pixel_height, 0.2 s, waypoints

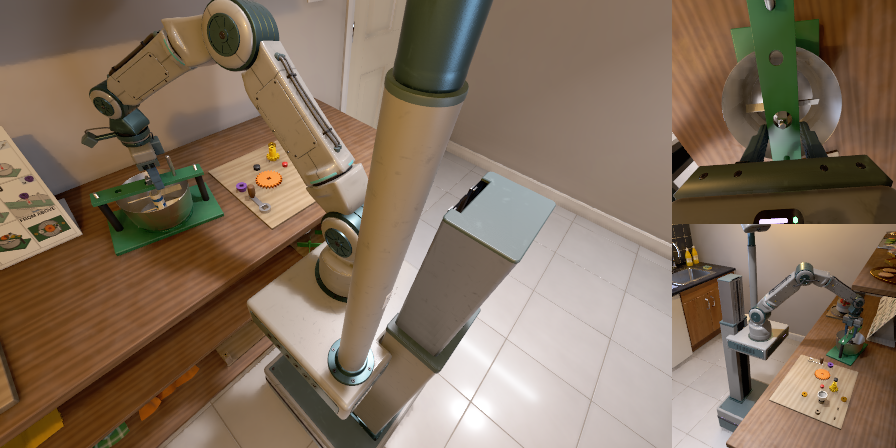R -452 541 634, 0 100 2, -55 -2 83, 44. Base. Camera 678, 4 74 68, 100 -6 0

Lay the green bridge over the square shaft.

R155178138500500500490 B500500500
